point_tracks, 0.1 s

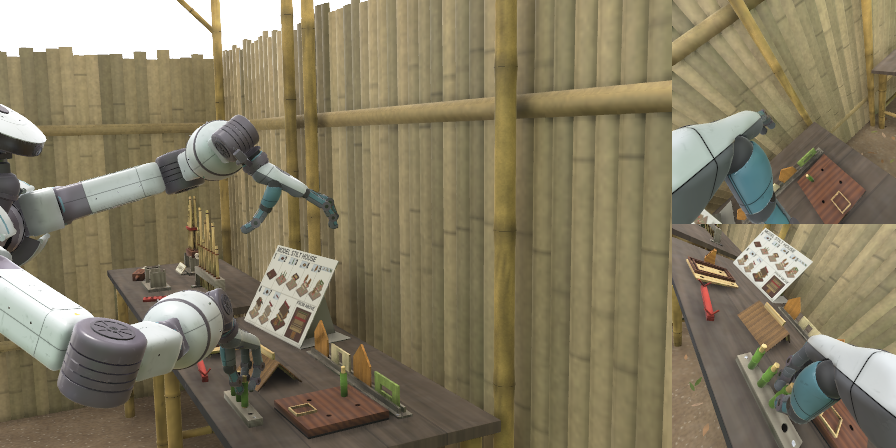R -224 388 1675, 5 98 17, 54 -17 83, 6, tips 22 46 152, 34 72 154, 8 73 154. L -105 22 1607, 2 99 13, -98 5 -20, 119, tips 21 44 130, 30 -159 130, 6 -161 132. Base. Camera 672, -3 -99 -13
0: (238.5, 336.4, 1.655)
1: (238.5, 385.9, 1.665)
2: (245.4, 382.1, 1.686)
3: (0.022, 0.046, 0.152)
4: (0.034, 0.072, 0.154)
5: (0.008, 0.073, 0.154)
10: (287.9, 180.7, 1.592)
11: (259.6, 234.1, 1.593)
12: (319.1, 230.9, 1.621)
13: (0.021, 0.044, 0.130)
14: (0.030, -0.159, 0.130)
15: (0.006, -0.161, 0.132)
base: (0.000, 0.000, 0.000)

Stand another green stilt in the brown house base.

0: (241.0, 328.0, 1.651)
1: (241.9, 377.2, 1.663)
2: (247.2, 374.3, 1.680)
3: (0.024, 0.068, 0.145)
4: (0.032, 0.061, 0.151)
5: (0.008, 0.061, 0.150)
10: (287.7, 180.6, 1.592)
11: (259.4, 234.1, 1.593)
12: (319.0, 230.9, 1.621)
13: (0.021, 0.045, 0.130)
